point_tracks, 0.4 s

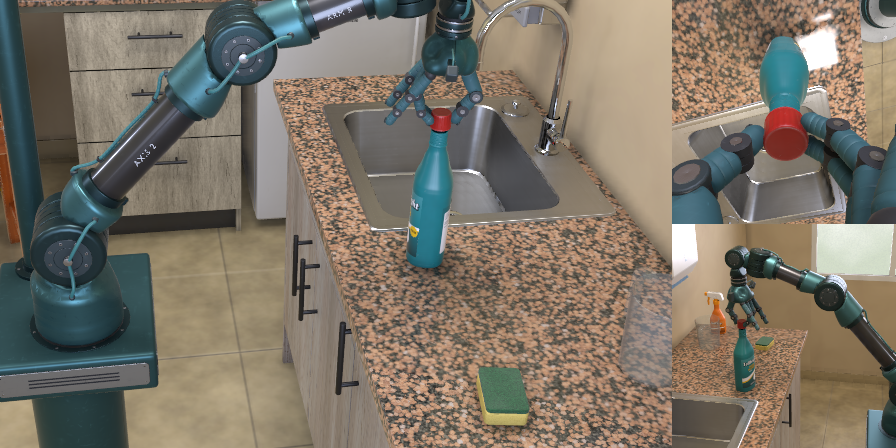R 179 -186 1673, -6 83 55, -100 -8 2, 26, tips 0 -23 143, 35 88 140, 12 21 146, -12 21 146, -35 88 140. Camera 1050, 5 -83 -55
0: (450.1, 46.5, 1.607)
1: (455.0, 113.8, 1.673)
2: (427.7, 111.6, 1.674)
3: (0.000, -0.023, 0.143)
4: (0.035, 0.088, 0.140)
5: (0.012, 0.021, 0.146)
6: (-0.012, 0.021, 0.146)
7: (-0.035, 0.088, 0.140)

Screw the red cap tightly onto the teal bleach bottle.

0: (449.1, 52.7, 1.613)
1: (449.7, 119.1, 1.679)
2: (431.3, 117.7, 1.679)
3: (0.000, -0.003, 0.135)
4: (0.035, 0.088, 0.141)
5: (0.012, 0.003, 0.140)
6: (-0.012, 0.004, 0.140)
7: (-0.035, 0.088, 0.141)
